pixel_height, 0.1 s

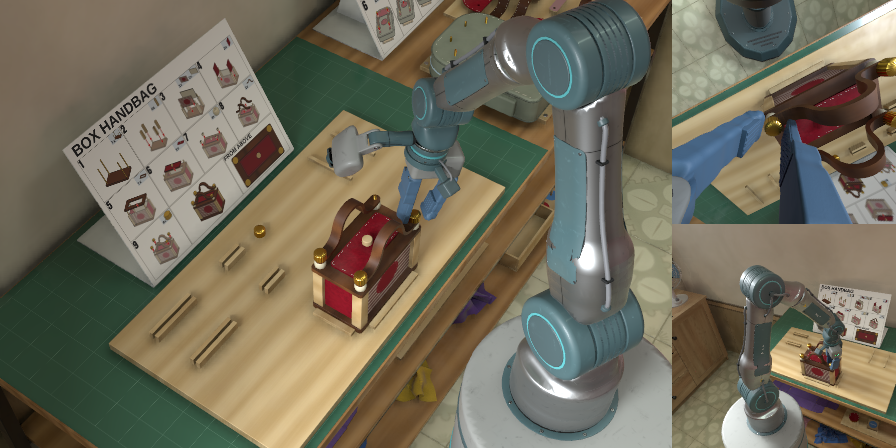R 119 1234 1071, -16 99 -2, -97 -16 -20, 26. Camera 1404, 0 76 65, 100 0 0

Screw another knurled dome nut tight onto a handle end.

R408214169500449500500
